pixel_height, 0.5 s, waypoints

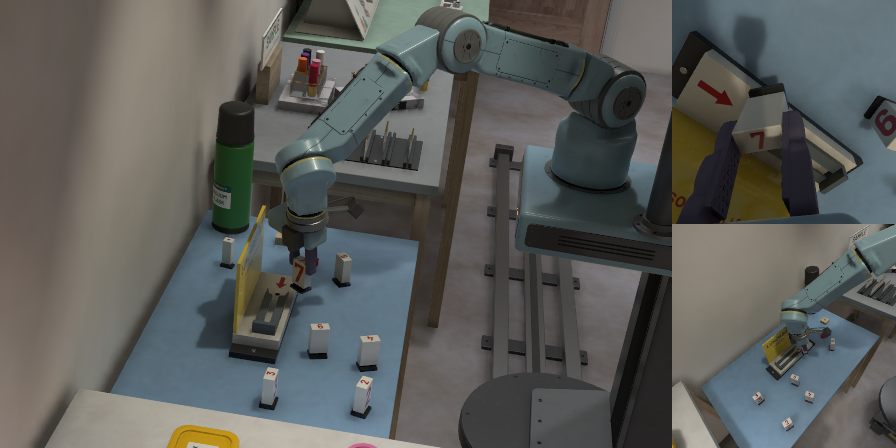R 43 952 1623, 10 99 11, 70 1 -72, 29. Camera 1053, 4 47 88, 100 -9 0

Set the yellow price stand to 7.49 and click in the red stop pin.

R306265102501388500491
